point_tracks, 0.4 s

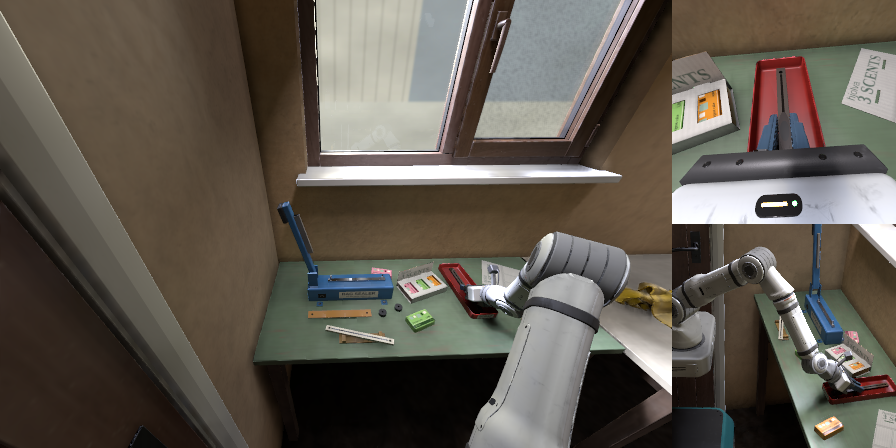R 511 249 878, -4 9 99, 100 -3 5, 16. Camera 688, 0 -86 -51
0: (487.4, 293.3, 0.759)
1: (460.8, 286.8, 0.877)
2: (469.8, 286.4, 0.879)

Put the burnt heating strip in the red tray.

0: (486.8, 294.6, 0.762)
1: (461.0, 287.9, 0.881)
2: (468.8, 287.5, 0.883)
